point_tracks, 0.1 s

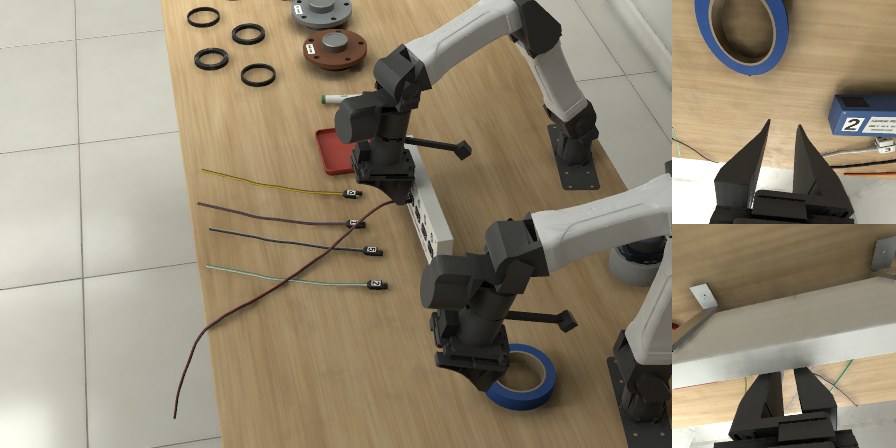R 112 -48 1905, -13 75 64, 18 66 -73, 16. L 210 216 1558, -24 71 67, 5 69 -72, 35. Camera 1325, -1 -74 -68
0: (411.6, 140.2, 1.828)
1: (397.1, 189.0, 1.919)
2: (401.8, 202.1, 1.892)
10: (511.1, 319.7, 1.478)
11: (485.2, 389.9, 1.539)
12: (479.4, 359.4, 1.578)

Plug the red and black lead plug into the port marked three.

0: (410.6, 140.4, 1.827)
1: (397.7, 190.8, 1.915)
2: (401.0, 200.3, 1.896)
10: (511.3, 319.8, 1.479)
11: (485.4, 390.0, 1.539)
12: (479.5, 359.6, 1.578)
